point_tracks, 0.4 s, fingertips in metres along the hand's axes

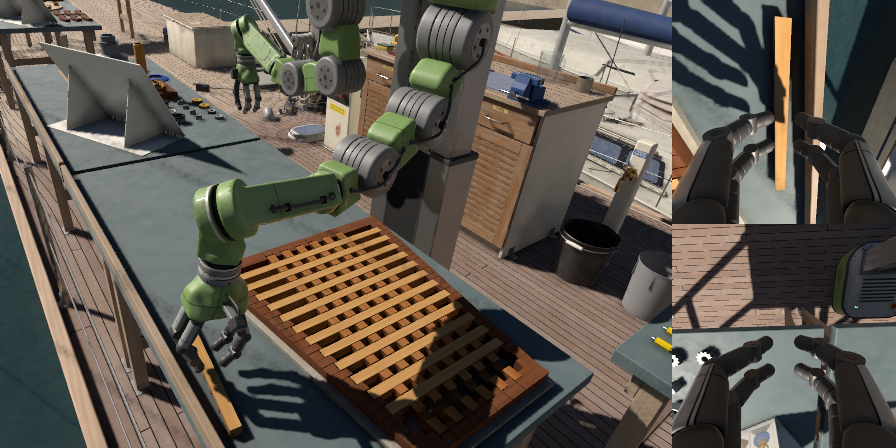R -307 -403 1657, -7 85 52, 58 46 -67, 23, tips 18 -19 146, 18 19 146, -18 19 146, -18 -19 146. L -200 204 752, -22 87 44, -83 7 -55, 23, tips 18 20 146, 18 -19 147, -18 -19 147, -18 19 147. Base. Camera 633, 7 -85 -52
0: (245.5, 71.1, 1.594)
1: (243.5, 104.5, 1.671)
2: (249.1, 108.2, 1.643)
3 thumb: (0.018, -0.019, 0.146)
4 index: (0.018, 0.019, 0.146)
5 middle: (-0.018, 0.019, 0.146)
6 ring: (-0.018, -0.019, 0.146)
10: (215.7, 290.7, 0.699)
11: (193.9, 355.9, 0.740)
12: (220.8, 349.8, 0.764)
13 thumb: (0.018, 0.020, 0.146)
14 index: (0.018, -0.019, 0.147)
15 middle: (-0.018, -0.019, 0.147)
16 ring: (-0.018, 0.019, 0.147)
base: (0.000, 0.000, 0.000)

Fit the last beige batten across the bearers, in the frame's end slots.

0: (245.2, 71.2, 1.594)
1: (243.3, 104.6, 1.672)
2: (249.0, 108.3, 1.643)
3 thumb: (0.018, -0.019, 0.147)
4 index: (0.018, 0.019, 0.147)
5 middle: (-0.018, 0.019, 0.147)
6 ring: (-0.018, -0.019, 0.147)
10: (212.8, 293.7, 0.733)
11: (189.6, 355.9, 0.771)
12: (215.5, 350.7, 0.796)
14 index: (0.018, -0.020, 0.147)
15 middle: (-0.018, -0.020, 0.147)
